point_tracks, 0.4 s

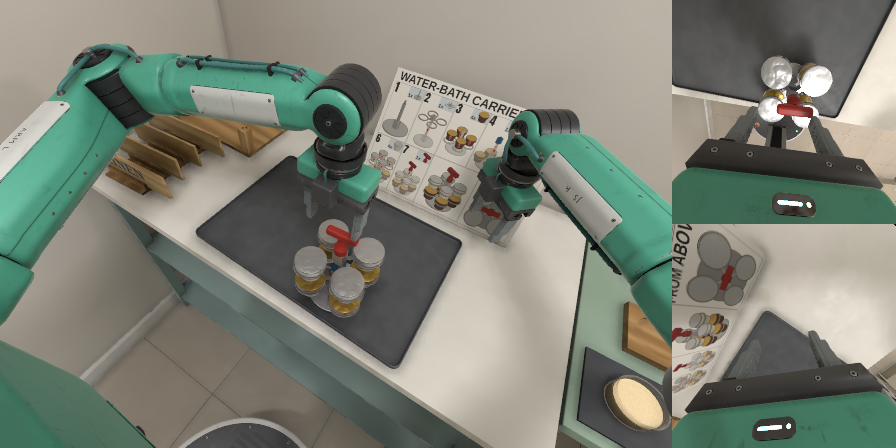R 302 -6 651, -6 63 77, 20 77 -61, 71. L -4 -6 531, -6 63 77, 85 44 -29, 76. Base. Camera 628, 6 -63 -77
0: (513.2, 175.7, 0.558)
1: (473.8, 203.4, 0.678)
2: (495.8, 237.8, 0.623)
10: (338.0, 163.3, 0.438)
11: (358.1, 232.7, 0.517)
12: (308.8, 207.1, 0.545)
base: (0.000, 0.000, 0.000)

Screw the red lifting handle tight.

0: (512.2, 175.2, 0.558)
1: (473.1, 203.0, 0.678)
2: (495.0, 237.3, 0.623)
10: (273.9, 129.5, 0.435)
11: (303.9, 204.7, 0.514)
12: (257.1, 180.3, 0.542)
